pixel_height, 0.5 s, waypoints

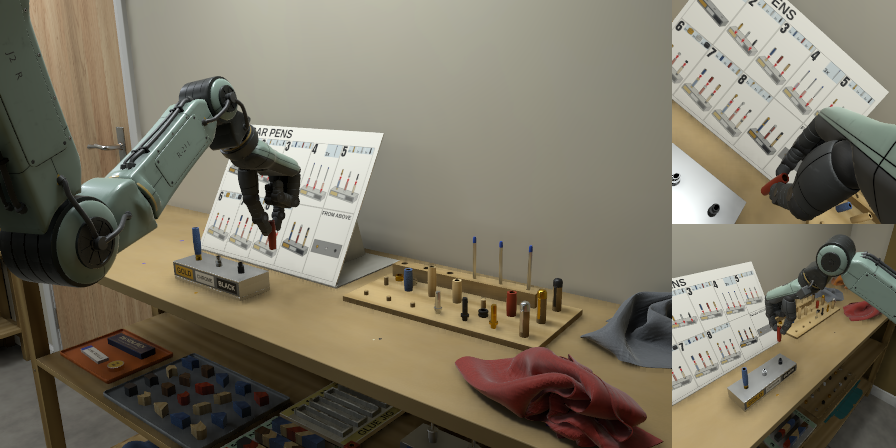R -128 288 1108, 4 100 3, 61 -5 79, 0, tips 19 43 148, 22 70 150, 8 54 75, -13 51 67. Camera 414, -1 26 97, 100 4 0

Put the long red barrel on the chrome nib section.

R219217133500500501500t502513496i502488496m500500500r500500500
